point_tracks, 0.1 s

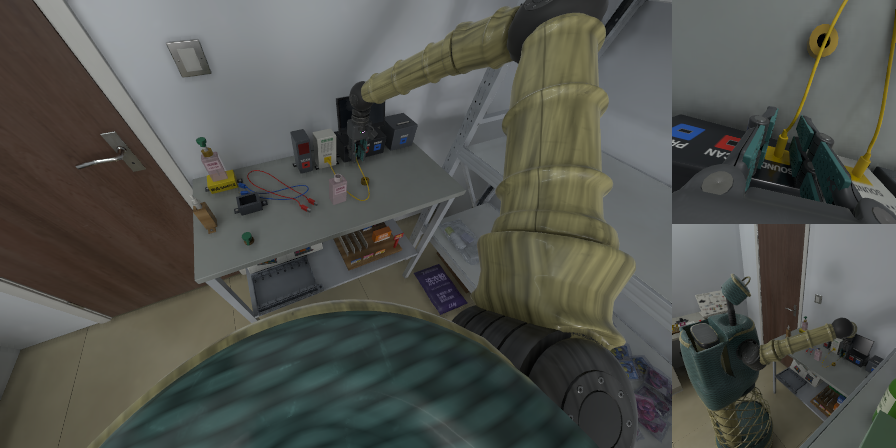R 88 -287 934, 0 61 79, -93 30 -23, 28. Base. Head -20 52. Camera 614, 0 -61 -79
0: (358.5, 126.7, 0.839)
1: (361.2, 152.8, 0.939)
2: (350.8, 155.4, 0.928)
base: (0.000, 0.000, 0.000)
head: (-0.347, 0.908)

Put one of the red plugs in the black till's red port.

0: (360.4, 121.8, 0.808)
1: (364.5, 148.3, 0.912)
2: (351.0, 152.3, 0.896)
head: (-0.347, 0.907)
